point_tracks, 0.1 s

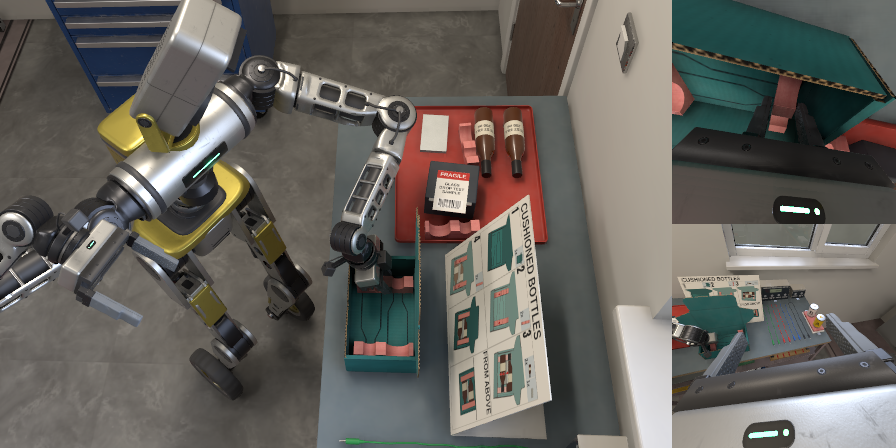R -276 98 1023, 87 49 10, -26 61 -75, 110. L 113 130 1553, 42 48 77, 5 -86 51, 34. Base. Camera 1438, -7 -52 -85
0: (78.9, 249.2, 1.011)
1: (170.2, 259.8, 1.071)
2: (130.1, 319.2, 0.974)
10: (364.2, 256.8, 1.461)
11: (384.9, 269.7, 1.567)
12: (384.7, 291.0, 1.539)
base: (0.000, 0.000, 0.000)

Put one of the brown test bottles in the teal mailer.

10: (363.9, 253.4, 1.448)
11: (384.9, 266.7, 1.554)
12: (384.6, 288.1, 1.526)
